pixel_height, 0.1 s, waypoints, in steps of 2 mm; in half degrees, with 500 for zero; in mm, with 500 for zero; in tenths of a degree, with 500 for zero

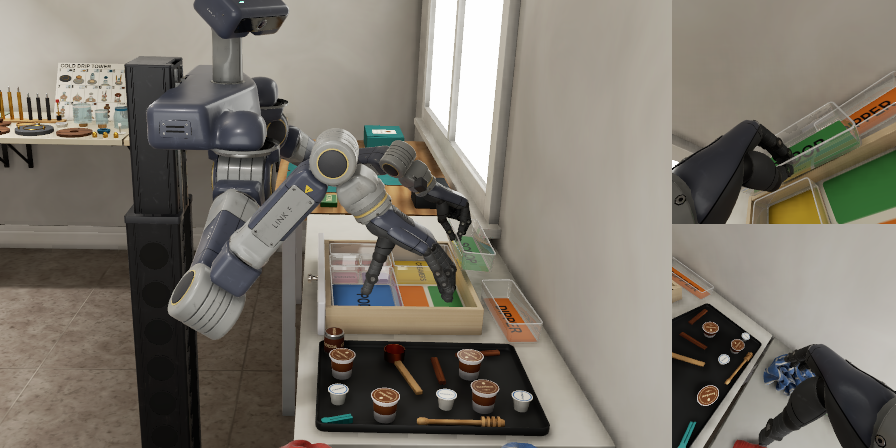R 117 462 1040, 0 100 0, 100 0 2, 96, tips 15 -12 123, 21 106 124, 4 106 125, -13 107 122, -28 104 102. L 302 611 1694, 17 99 2, -98 17 -11, 0, tips 15 -40 124, 25 -51 126, 7 -53 125, -10 -42 56, -22 -42 51. Base. Camera 1531, 1 33 94, 100 -2 0

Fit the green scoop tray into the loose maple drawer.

R405287535500500500500 L441244460500502500500t506462476i493521490m497520487r501501501l500500500 B499501500
